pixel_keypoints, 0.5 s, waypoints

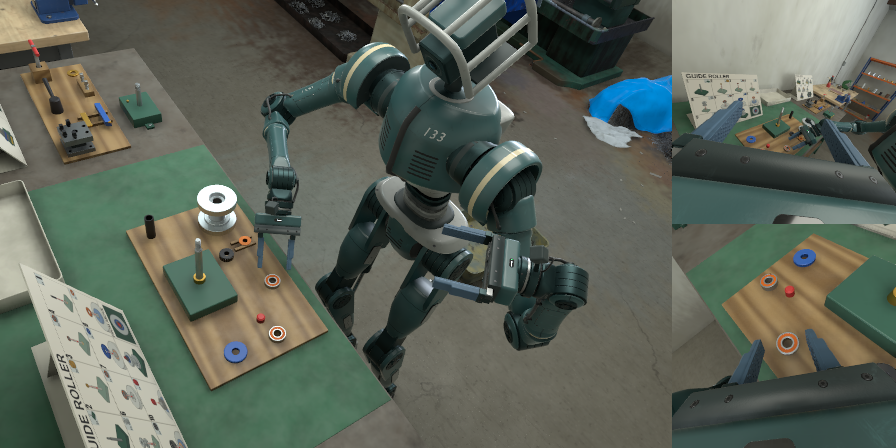R -150 97 1307, -8 100 -2, -99 -8 -14, 58. L 188 55 923, -96 -24 12, 26 -72 64, 110. Base. Camera 1095, 15 -68 -72

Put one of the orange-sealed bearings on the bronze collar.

R440509513452583513421579513
